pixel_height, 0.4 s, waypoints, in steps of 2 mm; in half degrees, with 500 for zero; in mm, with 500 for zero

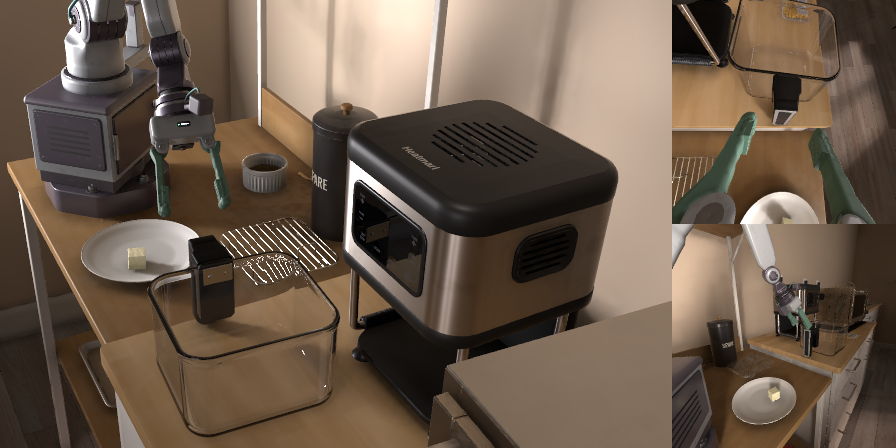R -174 581 1053, 21 78 -59, -95 3 -30, 66. Camera 1548, 2 50 87, 100 -4 0

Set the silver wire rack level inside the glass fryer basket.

R200252453507483509500
